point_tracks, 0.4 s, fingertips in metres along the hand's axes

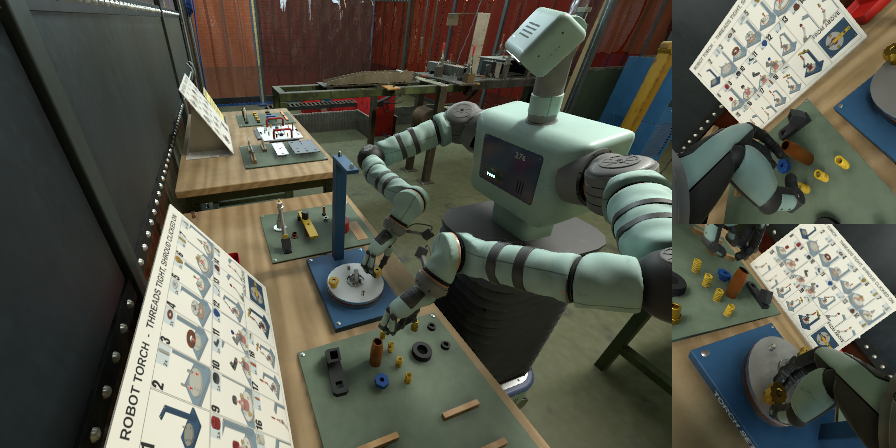R 112 124 843, -1 83 55, -88 26 -40, 21, tips 6 23 104, 21 55 105, 5 57 105. L 130 221 651, -1 84 55, 87 -26 42, 13, tips 14 -21 90, 14 -57 91, 5 -37 62. Base. Camera 624, 1 -84 -55
0: (380.0, 232.5, 0.777)
1: (382.3, 266.3, 0.852)
2: (370.0, 271.0, 0.835)
3 thumb: (0.006, 0.023, 0.104)
4 index: (0.021, 0.055, 0.105)
5 middle: (0.005, 0.057, 0.105)
10: (404.8, 287.0, 0.585)
11: (403.1, 325.2, 0.658)
12: (390.6, 331.6, 0.644)
13 thumb: (0.014, -0.021, 0.090)
14 index: (0.014, -0.057, 0.091)
15 middle: (0.005, -0.037, 0.062)
base: (0.000, 0.000, 0.000)

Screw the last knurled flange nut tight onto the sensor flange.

0: (380.6, 227.9, 0.771)
1: (384.9, 261.5, 0.848)
2: (368.2, 267.9, 0.826)
3 thumb: (0.011, 0.015, 0.104)
4 index: (0.021, 0.062, 0.105)
5 middle: (0.005, 0.063, 0.105)
10: (392.8, 280.9, 0.628)
11: (392.5, 317.4, 0.701)
12: (380.5, 323.3, 0.687)
15 middle: (0.005, -0.036, 0.062)
